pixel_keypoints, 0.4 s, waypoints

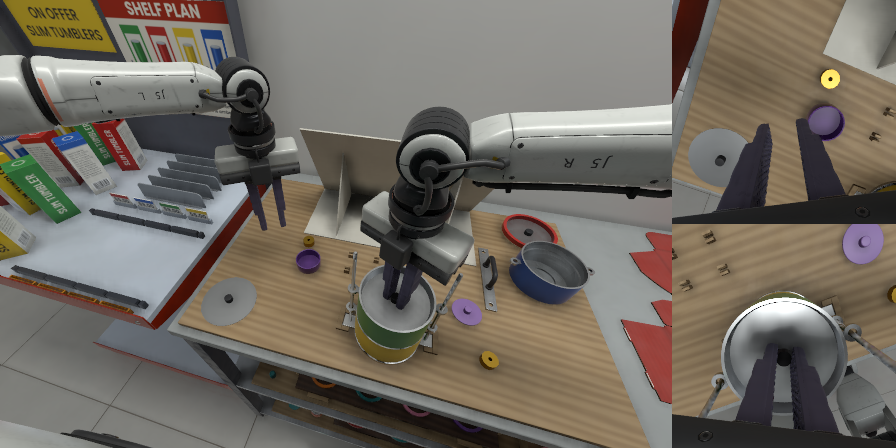R 97 114 440, 2 72 70, 71 48 -51, 15. L -129 -6 560, 0 71 70, 96 -19 19, 26. Base. Head 13 45. Camera 530, 0 -71 -71

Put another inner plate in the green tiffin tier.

R573534503546591516573622493 L425420500 B500500500
